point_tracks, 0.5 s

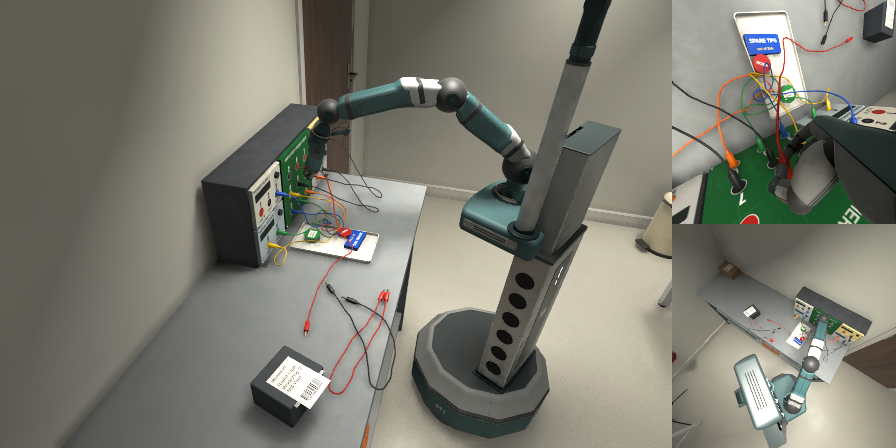R -96 -186 1419, -34 21 91, -16 95 -28, 1, tips 19 35 105, 19 57 107, 7 45 63. Base. Camera 857, 0 -81 -58
0: (317.8, 156.1, 1.310)
1: (307.7, 166.0, 1.422)
2: (306.6, 171.6, 1.416)
3: (0.019, 0.035, 0.105)
4: (0.019, 0.057, 0.107)
5: (0.007, 0.045, 0.063)
base: (0.000, 0.000, 0.000)

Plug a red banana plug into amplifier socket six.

0: (314.3, 155.4, 1.312)
1: (304.6, 165.5, 1.425)
2: (303.5, 170.8, 1.419)
3: (0.020, 0.042, 0.102)
4: (0.021, 0.048, 0.102)
